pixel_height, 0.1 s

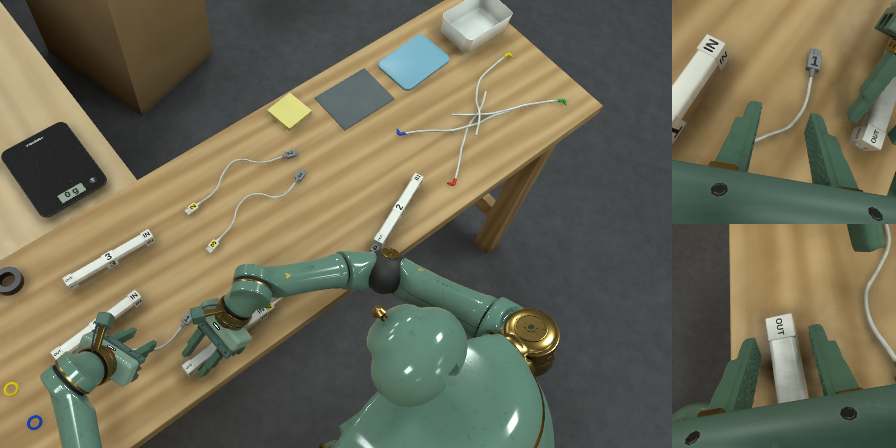R -197 1385 415, -53 70 -48, -67 0 75, 42. L -304 1346 441, 34 74 58, 86 1 -52, 38. Camera 1414, 5 88 46, 100 -6 0

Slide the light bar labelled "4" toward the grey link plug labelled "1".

R196360025500500500500 L139339068
